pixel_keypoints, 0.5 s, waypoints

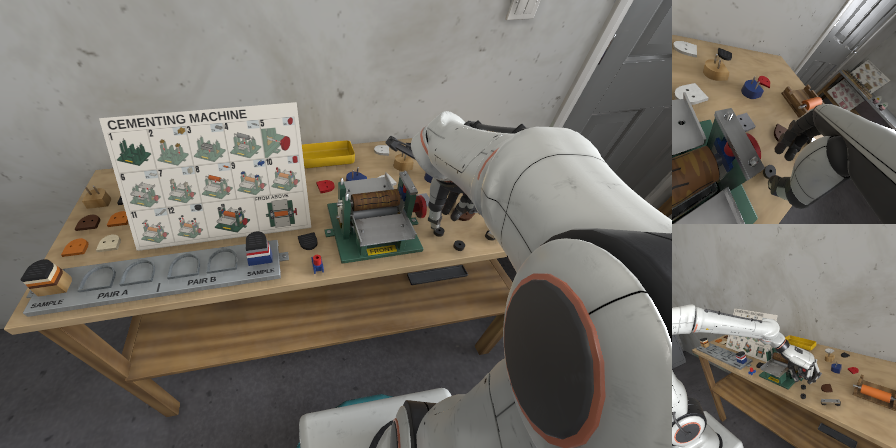R 257 -18 750, 0 69 72, 76 -47 45, 38, tips 21 36 176, 34 95 178, 8 95 178, -14 58 85, -31 57 77. Base. Head -10 46. Camera 588, 0 -70 -72

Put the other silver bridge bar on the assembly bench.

R621354391598436407614424400t500502500i500500500m501500500r500500508l500500506 B500500500 E501500
